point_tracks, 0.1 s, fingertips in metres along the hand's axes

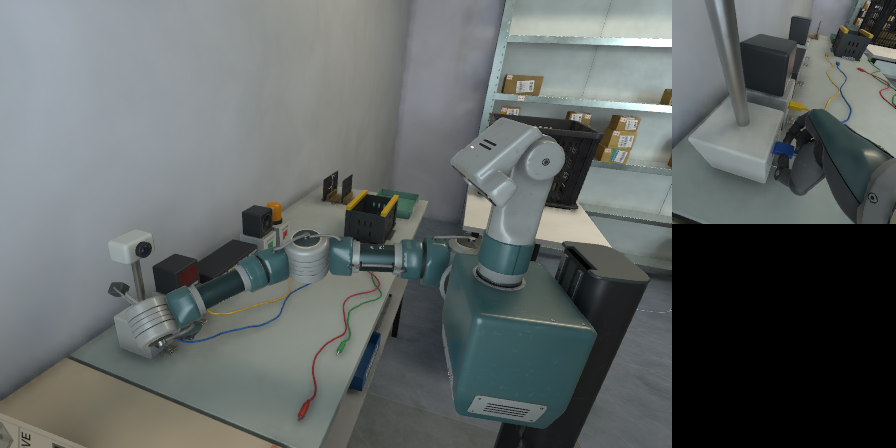R -387 259 842, -47 69 55, 40 -38 83, 5, tips 15 32 106, 18 61 109, 6 45 63, -10 43 56, -22 41 51. Base. Camera 630, 5 -92 -39
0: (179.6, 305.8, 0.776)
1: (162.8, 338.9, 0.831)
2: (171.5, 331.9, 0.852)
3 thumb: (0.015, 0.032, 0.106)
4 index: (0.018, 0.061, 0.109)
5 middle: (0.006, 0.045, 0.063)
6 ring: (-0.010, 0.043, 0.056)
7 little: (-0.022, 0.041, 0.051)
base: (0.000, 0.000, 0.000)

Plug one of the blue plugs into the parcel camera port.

0: (178.3, 305.8, 0.778)
1: (161.0, 339.1, 0.832)
2: (170.5, 331.4, 0.856)
3 thumb: (0.016, 0.030, 0.107)
4 index: (0.018, 0.062, 0.109)
6 ring: (-0.011, 0.042, 0.057)
